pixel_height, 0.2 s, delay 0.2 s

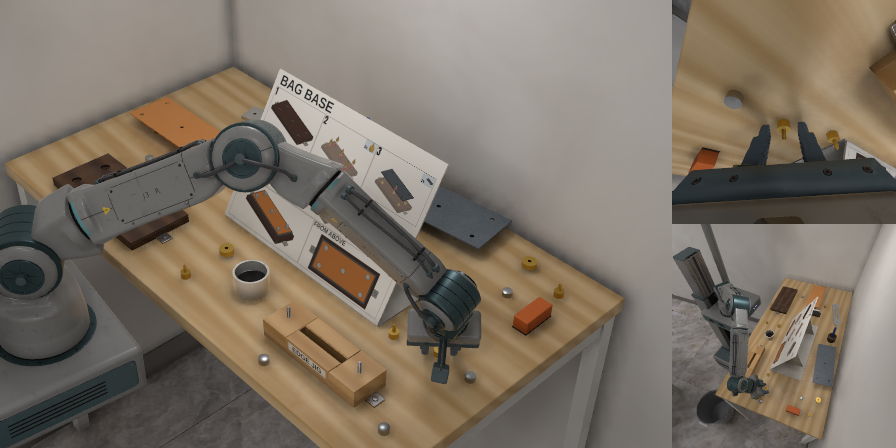R 169 1178 1185, 3 88 47, -100 0 6, 35. Base. Camera 1202, 0 62 79, 100 0 0

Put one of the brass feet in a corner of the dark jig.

R438346021464500502500
